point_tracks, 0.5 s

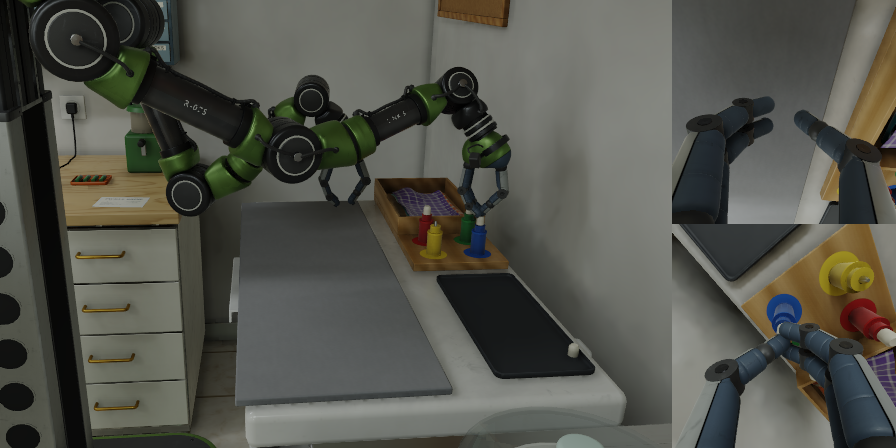R 285 -30 1286, -1 94 34, -92 -14 37, 0, tips 0 -3 143, 12 4 145, -12 4 146. L 17 -57 1445, -2 94 34, 99 -3 13, 19, tips 0 18 145, 12 -17 146, -12 -17 146. Base. Camera 513, 2 -94 -34
0: (485.7, 147.7, 1.246)
1: (485.6, 208.4, 1.283)
2: (475.3, 207.1, 1.290)
3: (0.000, -0.003, 0.143)
4: (0.012, 0.004, 0.145)
5: (-0.012, 0.004, 0.146)
10: (343.8, 143.4, 1.404)
11: (351.2, 196.8, 1.447)
12: (333.8, 197.2, 1.442)
13: (0.000, 0.018, 0.145)
14: (0.012, -0.017, 0.146)
15: (-0.012, -0.017, 0.146)
base: (0.000, 0.000, 0.000)

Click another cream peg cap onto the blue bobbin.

0: (484.6, 155.5, 1.251)
1: (484.0, 215.8, 1.288)
2: (473.6, 214.3, 1.295)
3: (0.000, 0.003, 0.141)
4: (0.012, 0.000, 0.143)
5: (-0.012, -0.002, 0.144)
10: (344.2, 143.5, 1.404)
11: (351.7, 196.9, 1.448)
12: (334.0, 197.2, 1.443)
